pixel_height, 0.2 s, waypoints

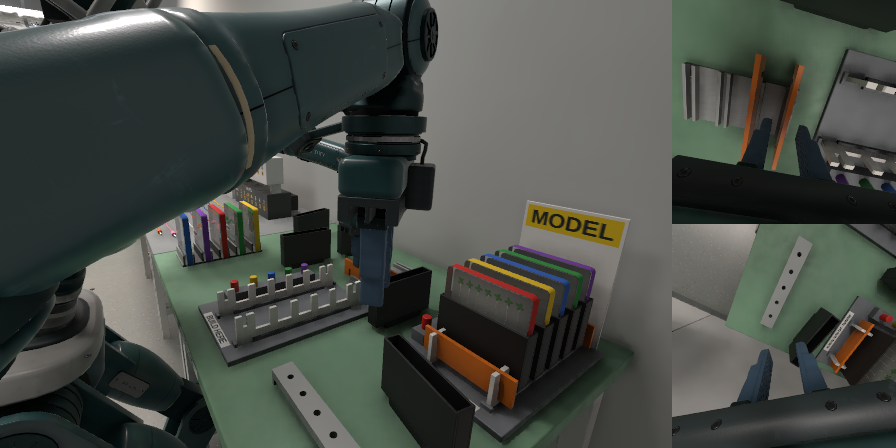R 40 145 295, 0 100 0, 29 0 96, 30. L 68 292 709, 1 100 0, -83 1 -56, 30. Base. Camera 358, 0 28 96, 100 -1 0

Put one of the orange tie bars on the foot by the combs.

R375282213 L363269042499501501500 B500500500
